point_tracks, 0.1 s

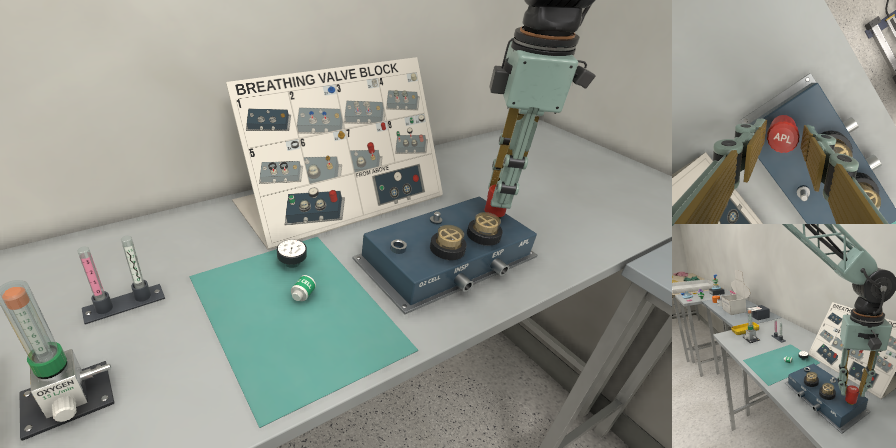R 299 -68 812, -4 82 58, -20 56 -81, 48. Base. Camera 512, 4 -82 -57
0: (519.4, 122.6, 0.743)
1: (499.2, 176.5, 0.840)
2: (502.9, 195.1, 0.784)
base: (0.000, 0.000, 0.000)

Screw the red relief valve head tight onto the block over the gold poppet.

0: (519.4, 122.6, 0.743)
1: (492.8, 176.2, 0.840)
2: (509.8, 195.5, 0.784)
